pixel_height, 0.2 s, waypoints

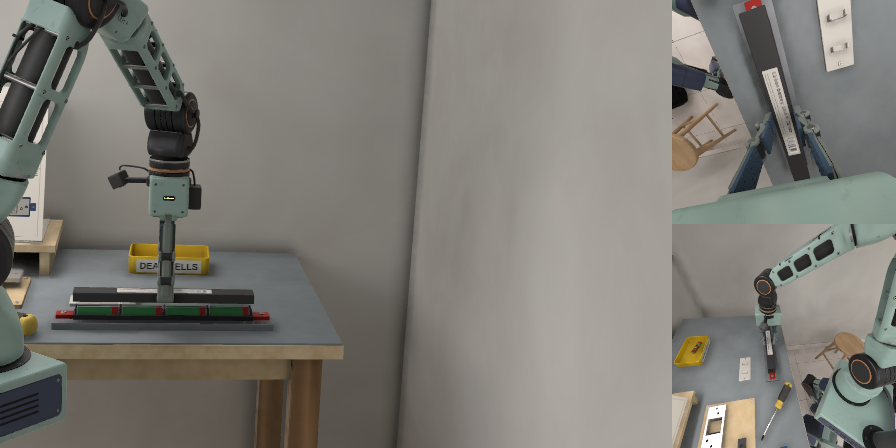R -244 500 1732, 0 100 0, -16 0 99, 32. Base. Camera 566, 1 22 98, 100 -6 0

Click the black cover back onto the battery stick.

R165286063500500500468 B500500500
